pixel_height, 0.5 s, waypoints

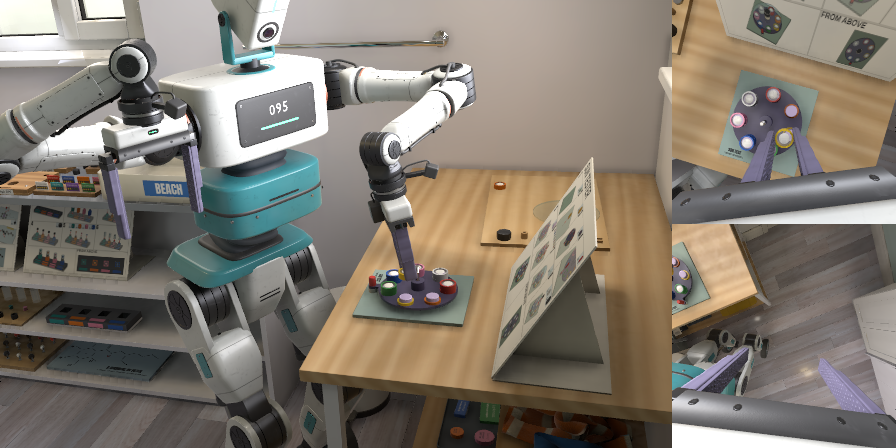R -324 444 1107, 0 100 0, -72 0 -69, 128. L 97 655 1273, 17 98 3, 14 1 -99, 32. Base. Camera 748, -3 40 92, 100 7 0

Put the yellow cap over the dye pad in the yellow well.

R160216304500500500500 L405283066499502500491 B500500500
